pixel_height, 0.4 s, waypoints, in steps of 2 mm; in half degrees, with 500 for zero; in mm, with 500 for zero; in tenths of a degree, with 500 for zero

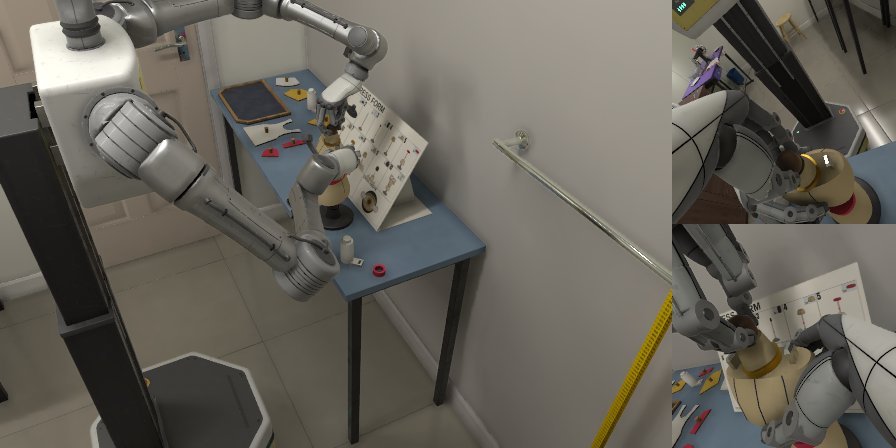R -25 888 1358, -33 50 80, 92 0 38, 73, tips 11 5 134, 26 94 136, 7 95 135, -11 93 131. L -20 804 1367, -1 100 0, 81 1 59, 18, tips 16 -33 134, 27 -67 135, 7 -67 134, -11 -46 60. Base. Camera 1916, -1 64 77, 100 1 0

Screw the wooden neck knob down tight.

R330155513500530500485t498531497i498482499m500489498r500495500 L332127554500500500485t499464484i494523490m499515493r500500500 B500500500
